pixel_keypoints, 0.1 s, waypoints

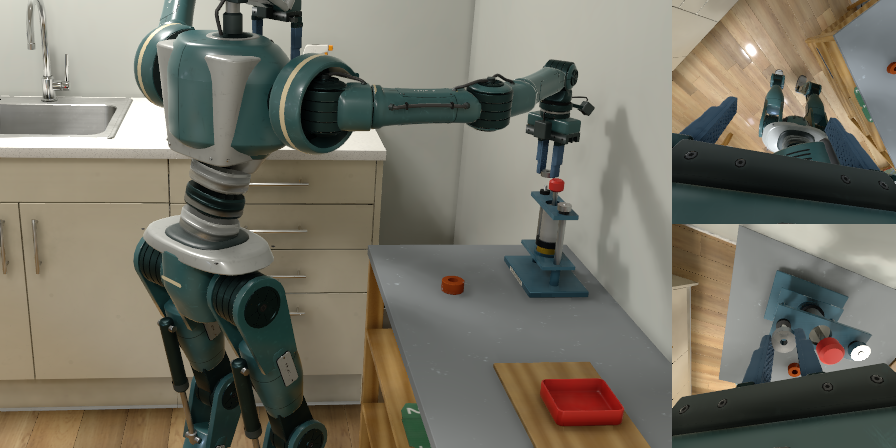R 465 -119 1965, -3 94 35, 60 30 -74, 27. L -132 -381 1986, -4 93 36, 72 27 -64, 110. Base. Camera 1626, 4 -93 -36

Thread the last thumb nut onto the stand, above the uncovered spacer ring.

R714358506704436501711439511 L440160500 B500500500
